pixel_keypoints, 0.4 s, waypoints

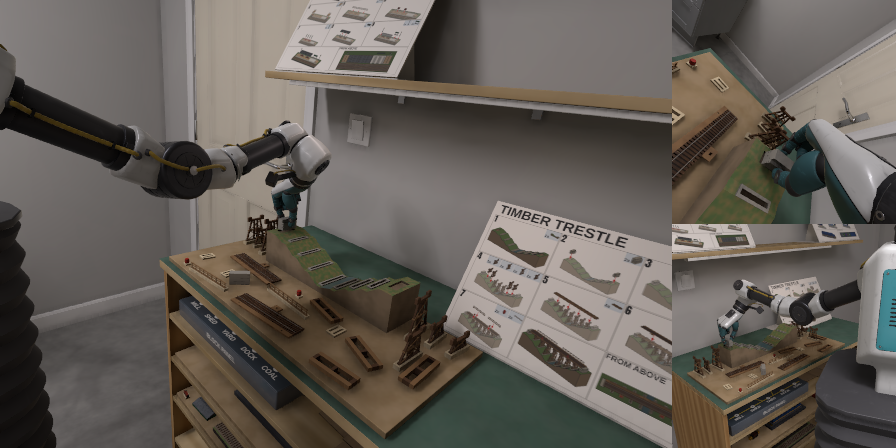R -127 -8 1044, 5 87 49, -69 -32 65, 6, tips 15 32 124, 17 61 125, 6 45 63, -10 43 56, -22 42 51. Base. Camera 462, 9 -94 -32

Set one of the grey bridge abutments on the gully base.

R445432501452496502448494497t502519493i502480492m500500500r500500500l500500500 B500500500
